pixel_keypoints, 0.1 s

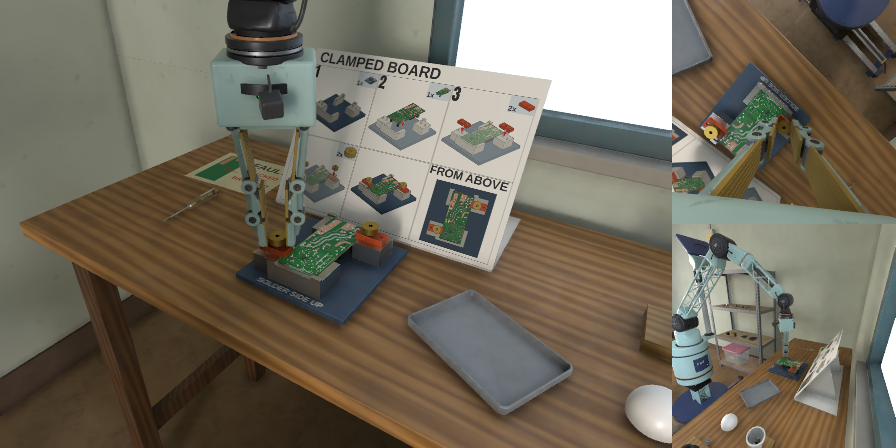R -85 4 683, -1 85 52, -100 1 -3, 26. Camera 440, 1 -86 -51

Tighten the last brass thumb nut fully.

R436386503461502503420503499
